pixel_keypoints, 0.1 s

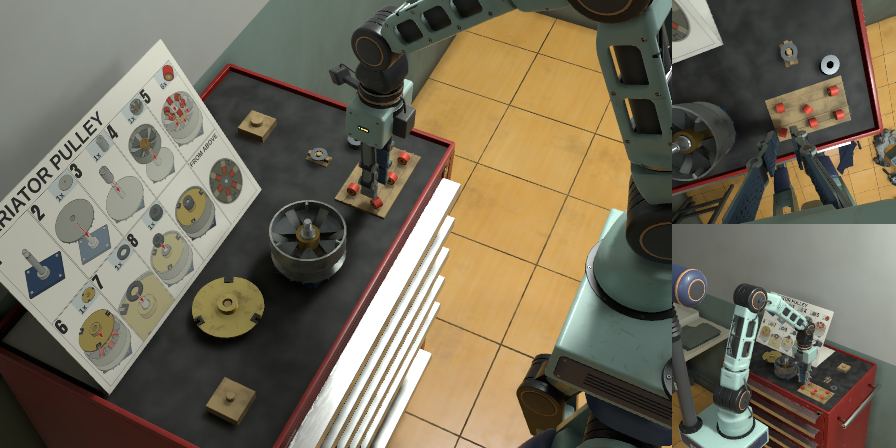R 61 -71 1356, -1 62 78, 50 -68 54, 24. Base. Camera 1085, 0 -62 -78

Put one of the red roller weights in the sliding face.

R541351500527442502548422497 B500500500
